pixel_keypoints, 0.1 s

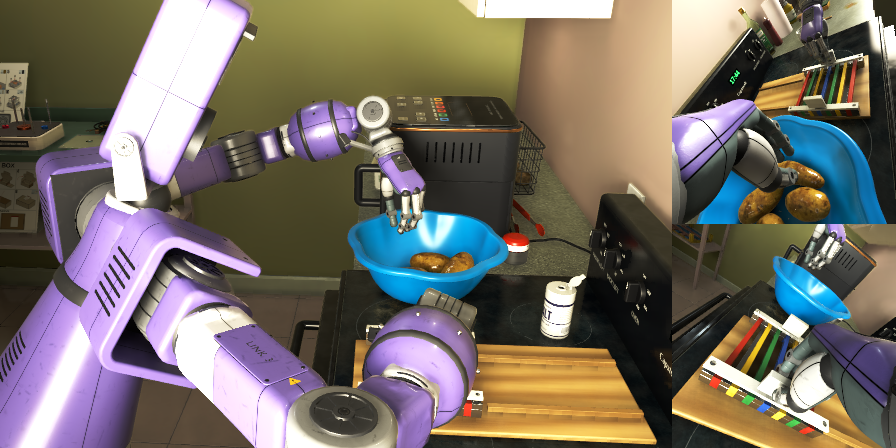R 130 234 980, -1 86 52, 15 -51 85, 1, tips 15 37 124, 24 53 126, 6 54 125, -10 42 56. L 126 -1 1267, 0 91 41, -57 -33 75, 16, tips 15 -32 125, 23 -63 126, 6 -62 126, -10 -40 66. Base. Camera 693, 0 -91 -41

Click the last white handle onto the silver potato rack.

R589638502582733504583722500t502513495i498493497m499493497r500500500 L564413500555492502568503498t500500500m500500500r500500500 B500500500
